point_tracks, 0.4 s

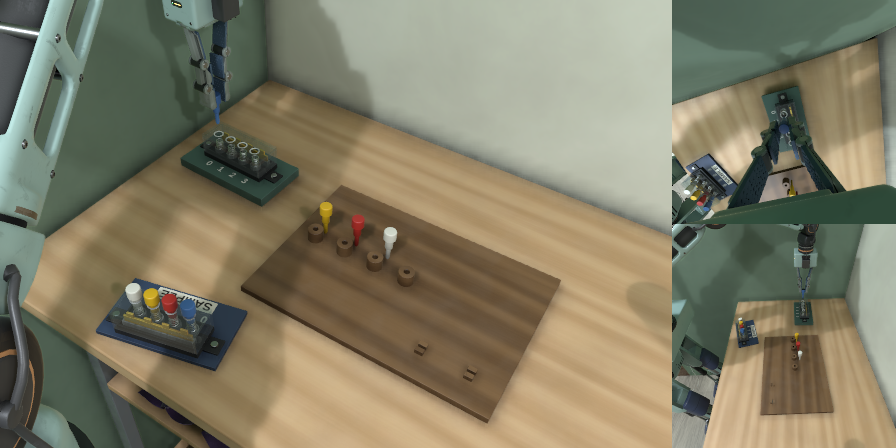R -181 -199 977, -3 73 69, 57 -55 61, 16. Base. Camera 676, 3 -72 -69
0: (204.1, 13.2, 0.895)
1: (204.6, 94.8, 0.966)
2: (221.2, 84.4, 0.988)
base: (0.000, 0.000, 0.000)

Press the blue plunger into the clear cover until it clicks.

0: (206.9, 32.3, 0.913)
1: (210.9, 108.6, 0.990)
2: (219.9, 102.8, 1.002)
